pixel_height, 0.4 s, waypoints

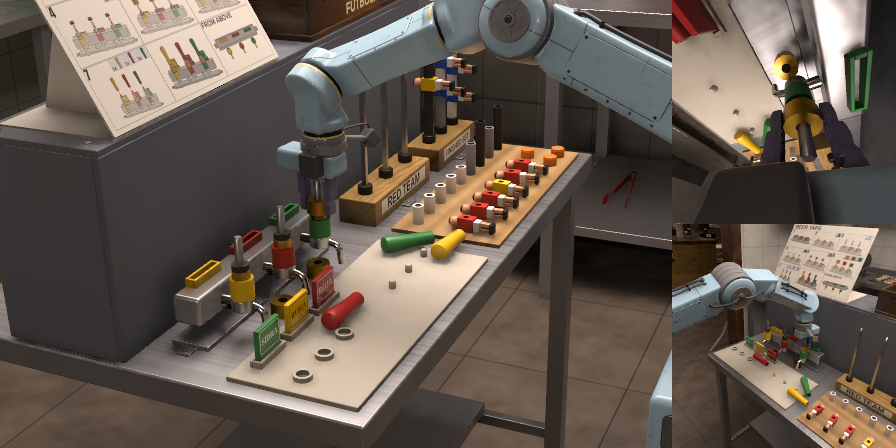R -39 630 1554, 1 100 1, -80 0 60, 35. Base. Camera 741, -2 39 92, 100 4 0

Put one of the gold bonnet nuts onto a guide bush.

R325204112500510500490 B500500500
